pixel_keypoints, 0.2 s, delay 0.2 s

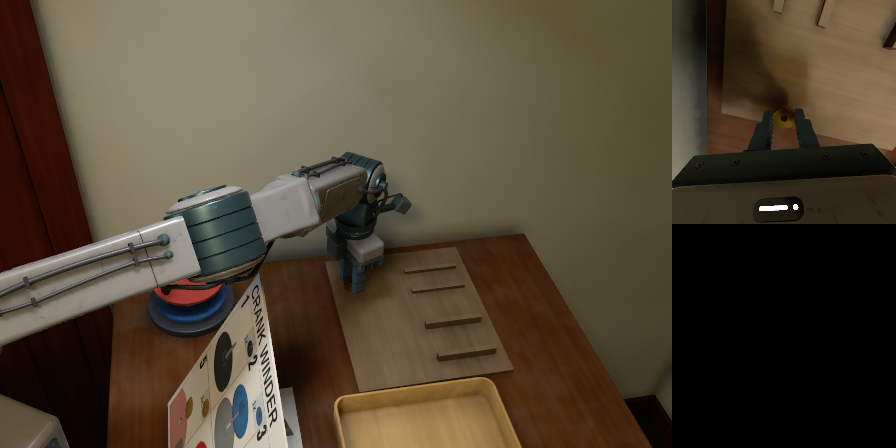R 28 98 1234, -3 76 65, 52 57 -64, 27. Base. Camera 924, 3 -76 -65

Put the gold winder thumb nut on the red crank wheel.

R493456455485529455498548460 B500500500
